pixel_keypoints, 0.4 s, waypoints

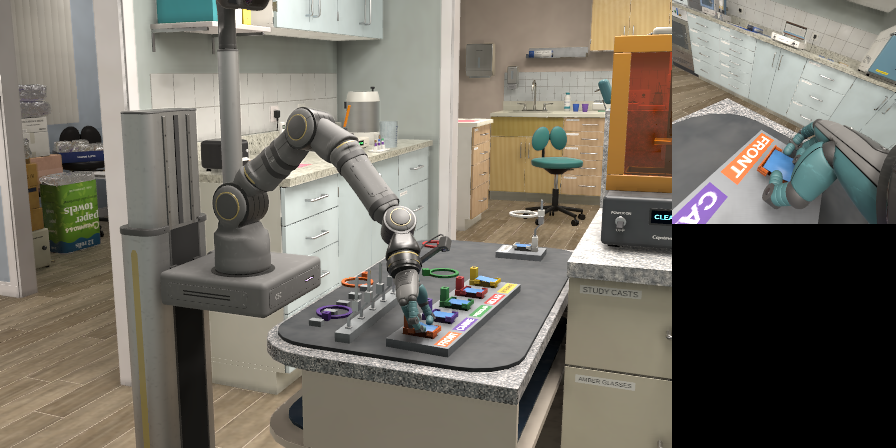R 163 190 1333, 41 91 -1, -42 18 -89, 15, tips 14 20 91, 14 58 92, 5 37 58. Base. Camera 481, -1 -98 -19

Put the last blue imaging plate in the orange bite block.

R562568500593654501587663501t500499500i500498500m500500502 B500500500
